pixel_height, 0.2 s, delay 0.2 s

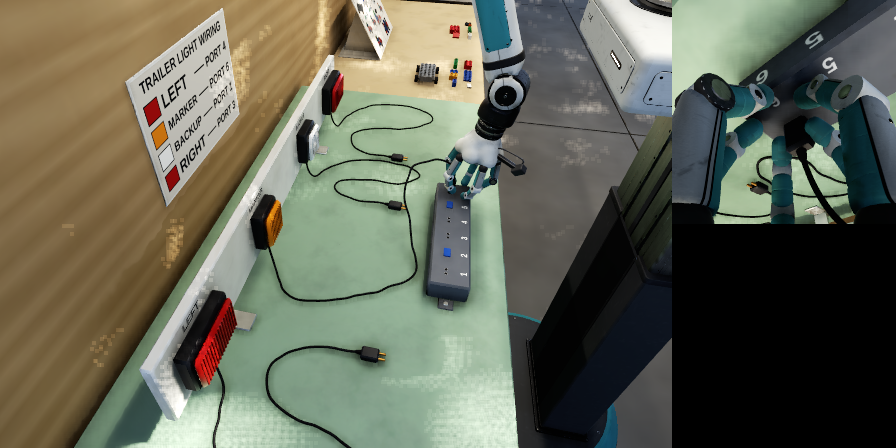R 298 640 835, -17 98 4, -96 -17 22, 36, tips 0 -27 147, 25 -8 146, 17 20 146, -17 20 146, -25 -8 146. Base. Camera 705, 0 67 74, 100 0 0

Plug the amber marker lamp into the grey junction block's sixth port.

R462186066499500498486t500501500i500500500m473497490r527495489l500500500 B500500500
